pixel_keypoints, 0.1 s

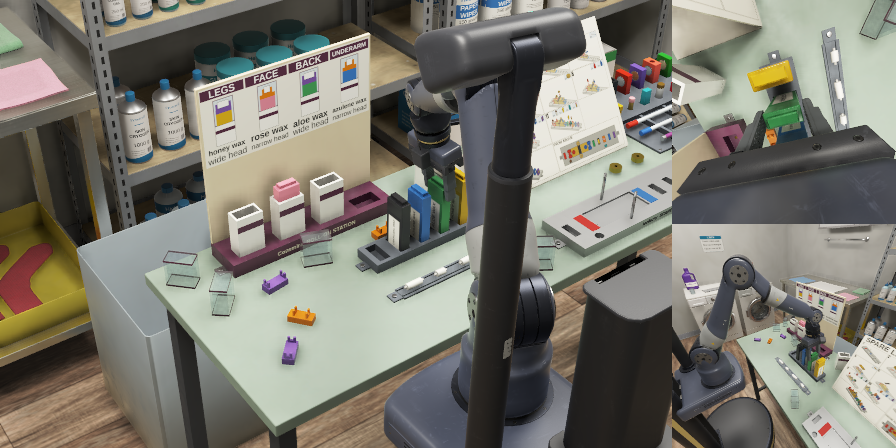R 205 -73 2011, 16 74 66, 57 48 -67, 53. Base. Camera 1245, -2 -81 -59

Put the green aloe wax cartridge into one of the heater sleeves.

R596372500592433498611454503 B500500500
